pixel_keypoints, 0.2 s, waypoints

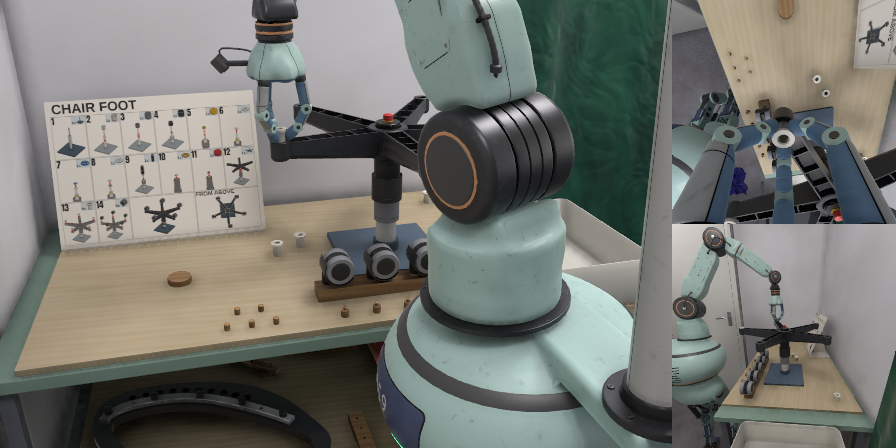R -95 -155 1068, 1 91 42, 46 -37 80, 13, tips 0 -15 146, 12 6 146, -13 8 146. Base. Camera 581, -2 -92 -40

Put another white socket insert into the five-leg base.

R439253501439363505446360495t500501500i499500500m501499500 B501500500
